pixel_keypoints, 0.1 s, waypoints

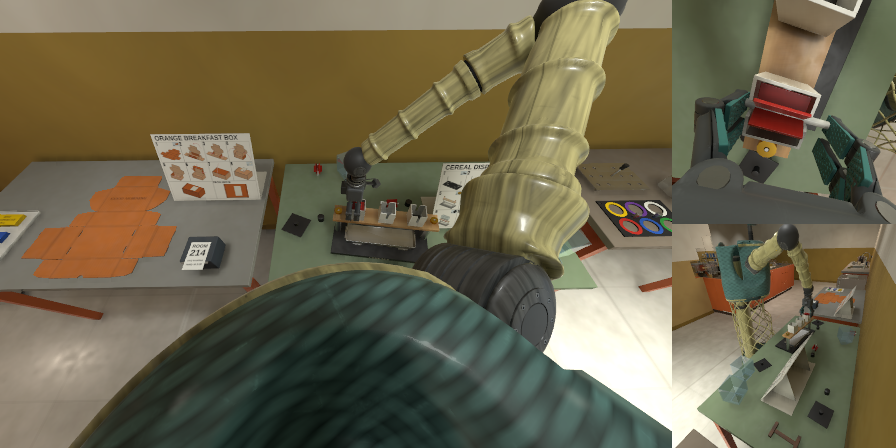R 68 -62 867, 1 54 84, -13 84 -53, 85. Base. Head -34 57. Camera 1640, 0 -54 -84

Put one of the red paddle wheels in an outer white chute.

R518445508518462503515491511 B500500500 E505499
